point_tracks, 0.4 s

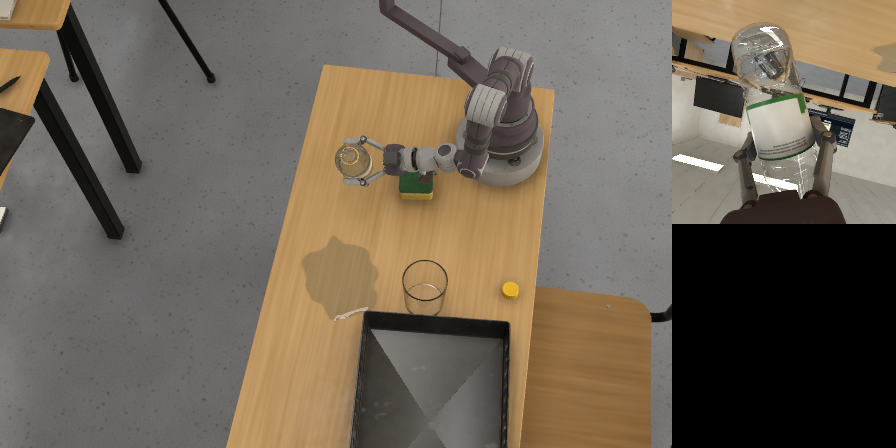R 27 -115 1700, -90 0 44, -1 100 -3, 61. Camera 1546, -6 -50 -86
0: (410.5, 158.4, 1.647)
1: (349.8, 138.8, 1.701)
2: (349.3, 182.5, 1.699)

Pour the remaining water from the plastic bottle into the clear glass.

0: (410.0, 175.3, 1.644)
1: (339.6, 179.5, 1.660)
2: (356.5, 219.3, 1.675)
